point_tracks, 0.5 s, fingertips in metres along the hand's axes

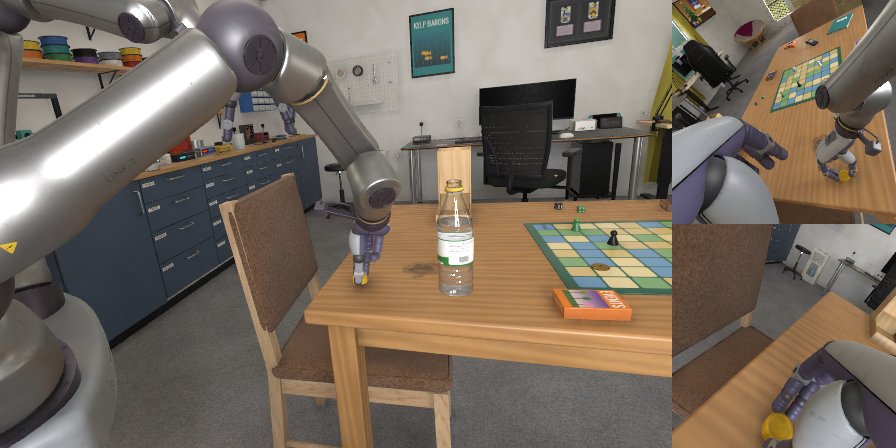R 49 103 805, -7 95 31, 15 -30 94, 25, tips 17 30 137, 24 71 138, 5 72 137, -11 29 83. L -145 -177 735, 11 96 26, -95 18 -26, 106, tips 17 10 136, 28 -112 138, 6 -113 138, -17 -113 134. Camera 1099, -10 -96 -28
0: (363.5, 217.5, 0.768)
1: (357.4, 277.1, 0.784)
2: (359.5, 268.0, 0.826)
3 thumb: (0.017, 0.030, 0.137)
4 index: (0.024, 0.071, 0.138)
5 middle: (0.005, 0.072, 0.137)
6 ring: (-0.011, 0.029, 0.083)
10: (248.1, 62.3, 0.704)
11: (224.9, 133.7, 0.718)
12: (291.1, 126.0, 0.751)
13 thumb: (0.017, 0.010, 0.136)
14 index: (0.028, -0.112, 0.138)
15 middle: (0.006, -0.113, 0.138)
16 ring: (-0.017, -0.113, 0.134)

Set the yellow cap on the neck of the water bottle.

0: (361.8, 167.1, 0.723)
1: (359.4, 229.3, 0.754)
2: (360.7, 223.5, 0.782)
3 thumb: (0.017, 0.039, 0.134)
4 index: (0.024, 0.066, 0.136)
5 middle: (0.005, 0.068, 0.136)
6 ring: (-0.011, 0.027, 0.073)
10: (287.4, 86.1, 0.753)
11: (277.6, 151.2, 0.737)
12: (329.0, 140.8, 0.776)
13 thumb: (0.017, -0.004, 0.138)
14 index: (0.028, -0.104, 0.139)
15 middle: (0.005, -0.105, 0.138)
16 ring: (-0.017, -0.107, 0.134)
